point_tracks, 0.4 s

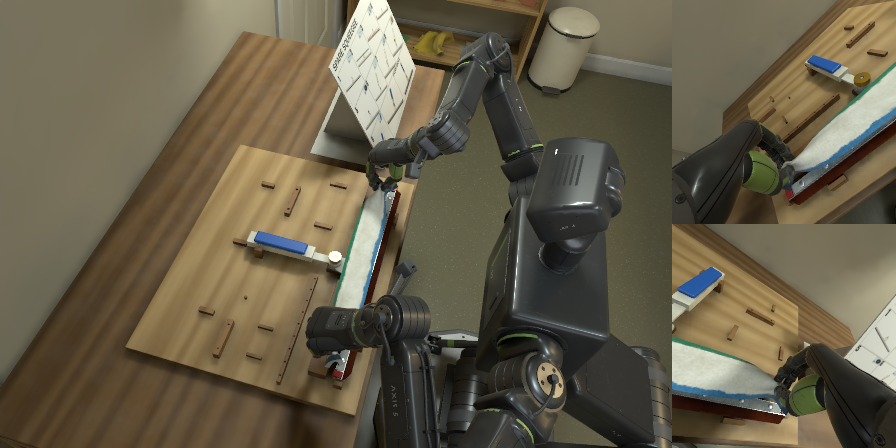R 101 -84 1157, -4 61 79, -86 -42 28, 0, tips 17 42 122, 24 57 125, 6 56 125, -10 43 56, -22 42 51. L -7 209 926, -3 61 79, 93 31 -20, 0, tips 16 -37 123, 23 -53 125, 5 -51 125, -10 -43 56, -22 -42 51. Base. Camera 945, 4 -61 -79
0: (387.9, 144.2, 1.063)
1: (385.2, 186.2, 1.154)
2: (377.1, 182.5, 1.160)
3: (0.017, 0.042, 0.122)
4: (0.024, 0.057, 0.125)
5: (0.006, 0.056, 0.125)
6: (-0.010, 0.043, 0.056)
7: (-0.022, 0.042, 0.051)
10: (333.1, 309.4, 0.832)
11: (336.3, 344.7, 0.924)
12: (325.7, 340.6, 0.928)
13: (0.016, -0.037, 0.123)
14: (0.023, -0.053, 0.125)
15: (0.005, -0.051, 0.125)
16: (-0.010, -0.043, 0.056)
17: (-0.022, -0.042, 0.051)
base: (0.000, 0.000, 0.000)

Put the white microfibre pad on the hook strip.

0: (388.0, 145.3, 1.064)
1: (385.5, 187.3, 1.156)
2: (377.2, 183.5, 1.162)
3: (0.017, 0.056, 0.116)
4: (0.022, 0.048, 0.122)
5: (0.006, 0.049, 0.121)
7: (-0.021, 0.041, 0.052)
10: (332.9, 310.1, 0.834)
11: (336.2, 345.2, 0.926)
12: (325.4, 341.1, 0.930)
13: (0.017, -0.052, 0.117)
14: (0.021, -0.043, 0.121)
15: (0.005, -0.042, 0.120)
16: (-0.011, -0.044, 0.056)
17: (-0.022, -0.041, 0.051)
